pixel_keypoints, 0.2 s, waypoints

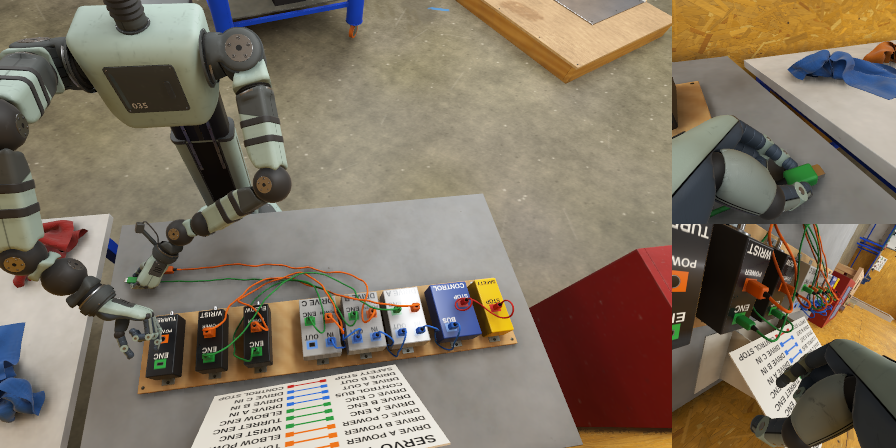R -388 252 711, 20 98 2, 92 -20 34, 20, tips 12 16 104, 12 62 105, 5 36 62, -8 34 55. L -554 155 972, -77 30 56, 1 -87 49, 7, tips 13 -25 104, 13 -50 105, 5 -38 53, -9 -36 47. Base. Camera 1778, 4 -49 -87

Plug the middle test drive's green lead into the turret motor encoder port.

R295599500298689501316681499t500500500i499500500m500500500r500500500 L317563469300573475297582479t501489497i501510497m500500500r500500500 B500500500
